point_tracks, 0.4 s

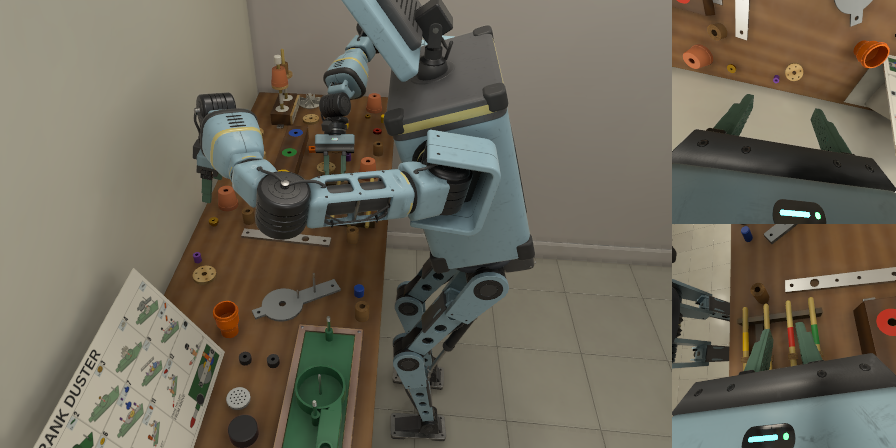R -3 -134 1589, 0 100 -2, -100 0 3, 33. L -292 -90 1308, -19 73 66, -12 65 -75, 81. Base. Camera 1877, -2 -76 -65
0: (334.0, 134.9, 1.591)
1: (343.1, 176.5, 1.588)
2: (324.7, 176.5, 1.589)
10: (213.6, 143.1, 1.229)
11: (205.2, 197.9, 1.270)
12: (217.5, 172.4, 1.346)
base: (0.000, 0.000, 0.000)

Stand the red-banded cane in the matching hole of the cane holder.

0: (336.8, 151.5, 1.626)
1: (342.8, 192.5, 1.617)
2: (324.8, 191.4, 1.622)
10: (219.1, 184.7, 1.282)
11: (201.8, 233.3, 1.322)
12: (213.8, 206.6, 1.397)
